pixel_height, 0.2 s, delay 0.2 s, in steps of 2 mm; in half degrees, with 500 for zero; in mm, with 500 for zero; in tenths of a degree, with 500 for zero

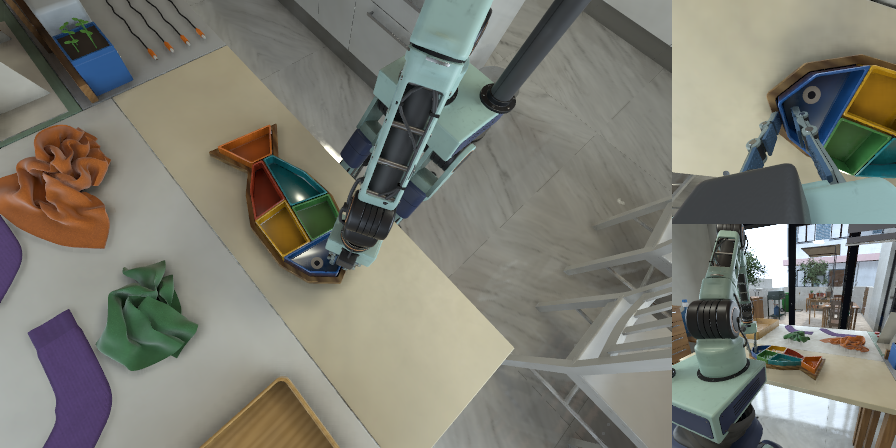R 92 734 212, -3 100 2, -93 -4 37, 29. Base. Camera 1576, 10 92 38, 99 -10 0

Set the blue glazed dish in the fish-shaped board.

R345253445500500500501 B500500500
